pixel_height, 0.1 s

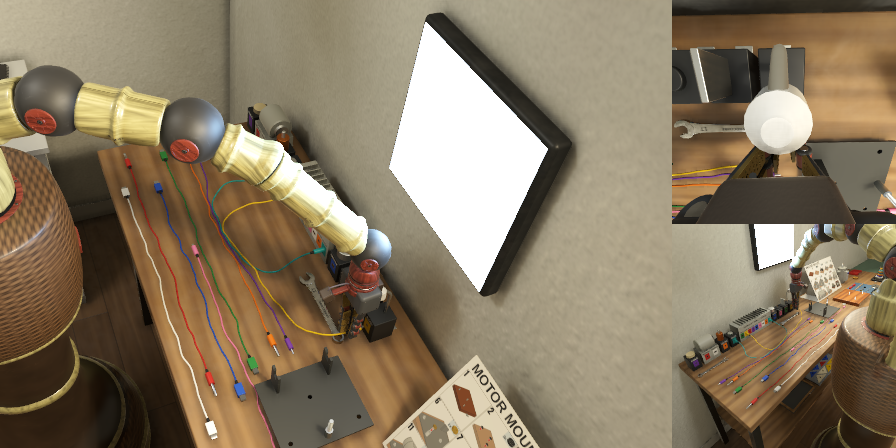R 184 1237 819, 0 100 0, 45 0 -89, 10. Base. Camera 1290, 9 73 67, 99 -12 0

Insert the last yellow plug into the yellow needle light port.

R353326053500500500490 B500500500
